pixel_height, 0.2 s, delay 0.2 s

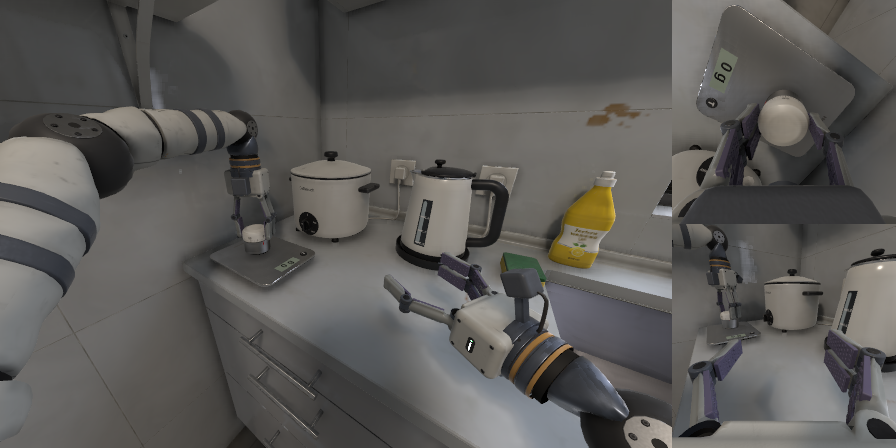R 131 209 297, -41 0 91, 91 0 41, 102. L -199 228 507, 0 100 -1, -100 0 5, 60. Camera 306, 0 39 92, 100 0 0

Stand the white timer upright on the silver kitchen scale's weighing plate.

R418273098 L255231072500500500494
